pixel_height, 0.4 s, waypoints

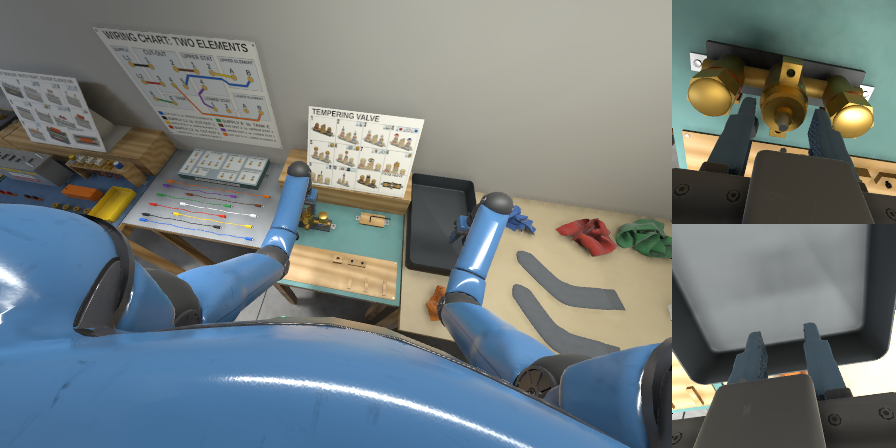R 448 741 357, 0 100 0, 98 0 -19, 36. L -122 780 514, 0 100 0, 98 0 -19, 50. Base. Head 11 60. Camera 882, 0 87 50, 100 0 0

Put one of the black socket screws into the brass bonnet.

R457239141 L311211129 B500500500 E500500
